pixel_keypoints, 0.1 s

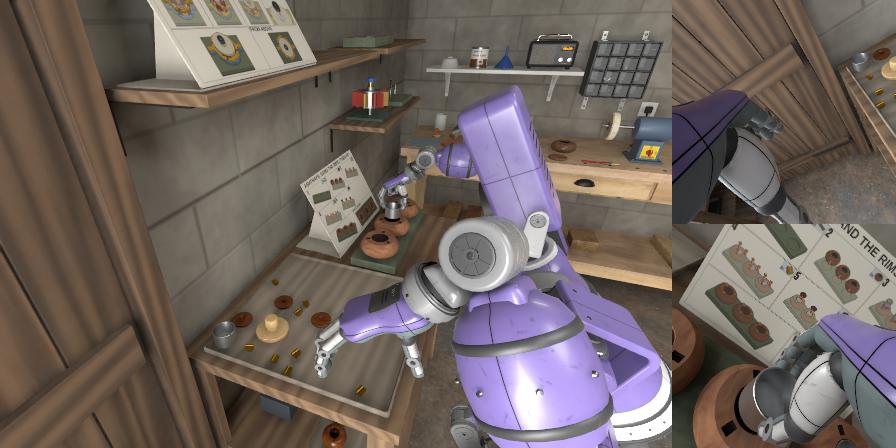R 214 -70 1370, 2 87 49, -92 -17 34, 51, tips 16 11 124, 24 77 125, 7 77 125, -10 43 56. L 47 180 477, 2 87 49, 98 9 -20, 96, tips 15 12 123, 21 -106 124, 4 -106 125, -13 -107 122. Base. Camera 1592, -2 -87 -49

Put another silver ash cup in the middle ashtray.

R557429504563476505548472502t502525496i499487498m500488497r500500500 B500500500
